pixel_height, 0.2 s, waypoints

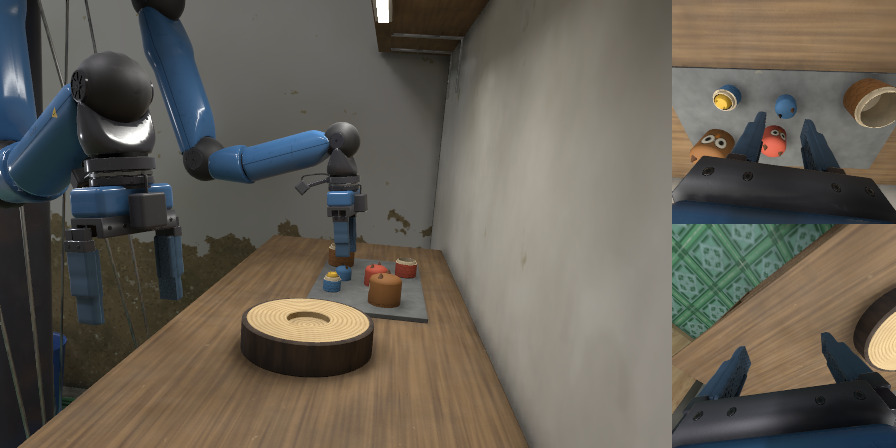R -205 191 544, 13 99 -7, 49 0 87, 94. L 38 234 1070, 11 99 -3, 27 0 96, 47. Base. Camera 309, 1 17 99, 100 -7 0

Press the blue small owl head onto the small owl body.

R133298118500499500500 L345249072500500500500 B500500500
